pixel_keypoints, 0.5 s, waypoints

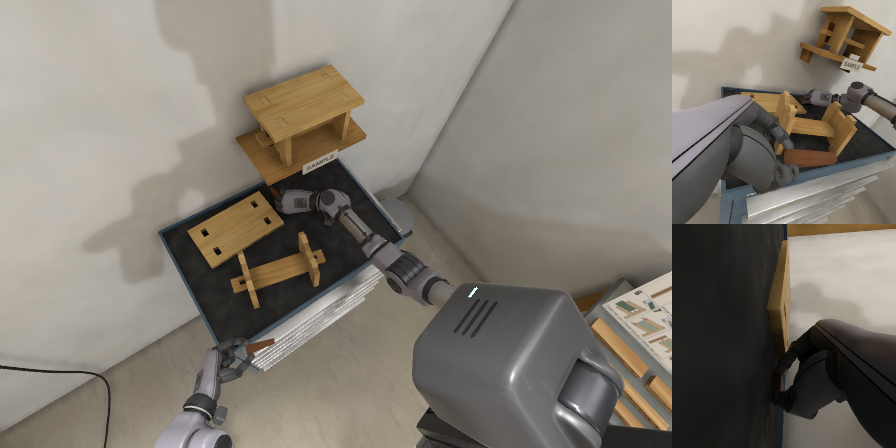R -190 -84 1137, -57 -30 77, -82 27 -50, 7, tips 12 30 124, 22 59 125, 5 44 70, -11 40 62, -27 38 56. L -214 303 771, 59 -7 81, 51 80 -30, 8, tips 16 -31 124, 22 -62 125, 5 -45 63, -12 -43 55, -28 -40 50. Base. Camera 1001, 11 -46 -88

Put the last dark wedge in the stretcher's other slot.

R462473481449460481444461486t505512497i499489496m500500495r500501495l500501497 L363718501411690504408679500t502491498i499509497m500500501r500500500l500500500 B500500500
